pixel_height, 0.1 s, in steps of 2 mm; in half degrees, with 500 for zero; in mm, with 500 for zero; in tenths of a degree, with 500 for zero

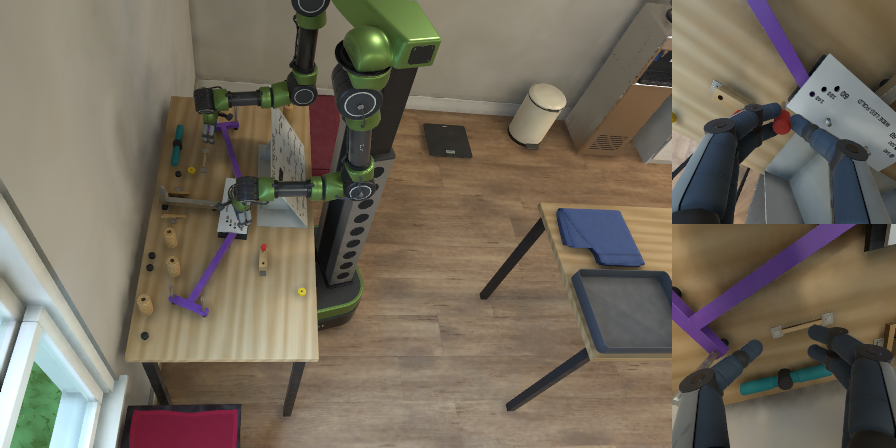R -266 1529 1463, -1 100 -6, -10 -6 -99, 47, tips 0 -31 144, 12 33 146, -12 32 146. L -110 1508 1055, 5 100 -8, -50 9 86, 8, tips 0 14 145, 12 -11 146, -12 -11 146. Base. Camera 2446, 12 81 58, 99 -15 0

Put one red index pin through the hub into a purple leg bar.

R211134459500500500516t500491501i500507501m500507501 L234214461501500501492t500493497i500506498m500506498 B500500500
